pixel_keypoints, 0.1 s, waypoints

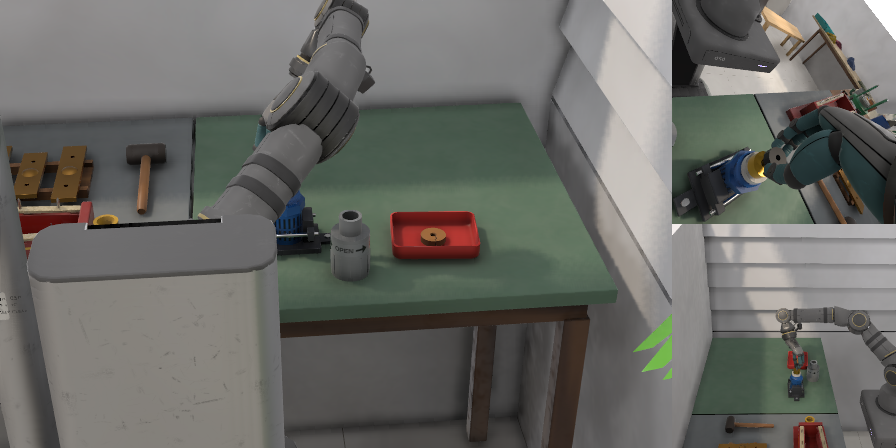R -75 -94 1630, 0 85 53, -85 28 -44, 17, tips 13 24 104, 20 53 105, 5 54 105. Base. Camera 935, -1 -85 -53

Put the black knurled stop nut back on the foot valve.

R446295502455403500442410503t501514496i499493498m500493498 B500500499
